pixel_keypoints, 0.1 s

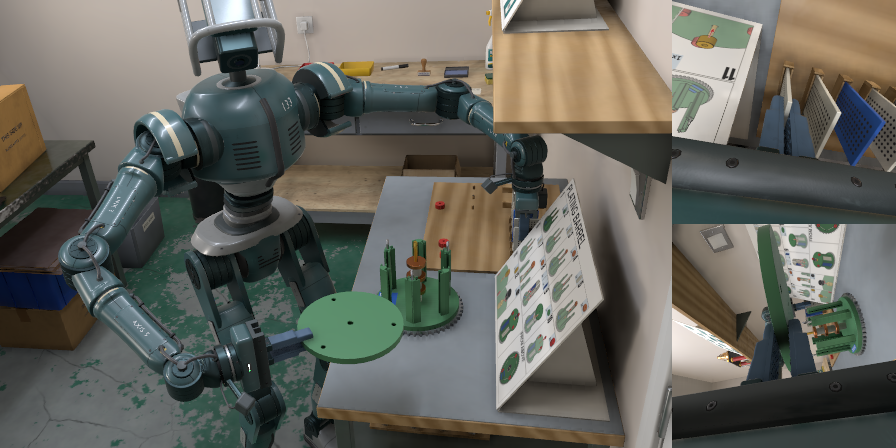R -52 198 1107, 92 -24 30, 6 86 50, 12. L 433 23 1496, 9 86 50, 21 -51 84, 3. Base. Camera 905, -8 -86 -50

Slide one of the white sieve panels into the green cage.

R401702500468663502469676497 L688441498685507496685512500
